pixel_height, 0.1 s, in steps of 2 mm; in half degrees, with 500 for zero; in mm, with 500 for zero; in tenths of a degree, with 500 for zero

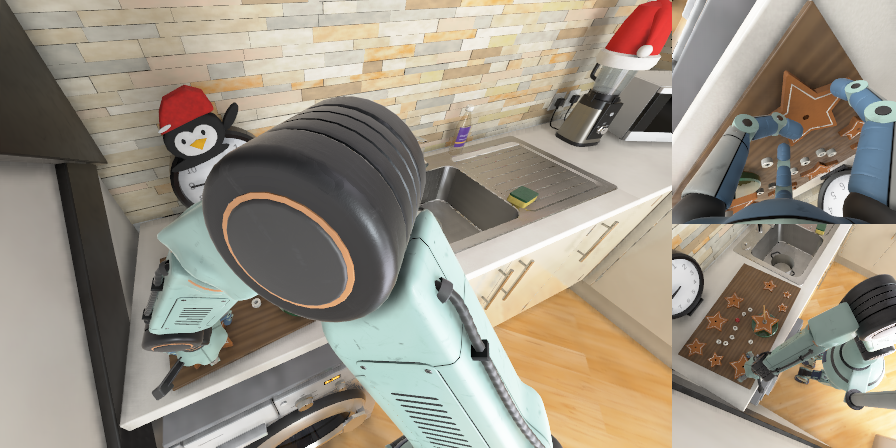R -272 601 259, -19 95 25, -60 -32 74, 74, tips 0 13 126, 53 31 147, -52 30 147. Base. Camera 1539, 0 68 74, 100 0 0

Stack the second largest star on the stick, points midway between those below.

R211348463500500500499t500500500i500500500m500500500 B500500500
